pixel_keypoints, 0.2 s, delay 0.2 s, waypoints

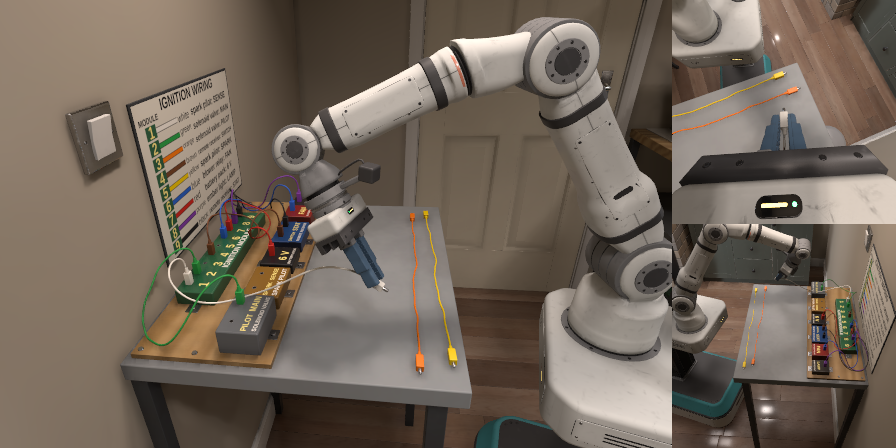R 57 81 661, 50 86 12, -42 36 -83, 11. Base. Camera 1350, -4 -89 -46

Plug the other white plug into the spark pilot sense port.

R483435495511537511506545524
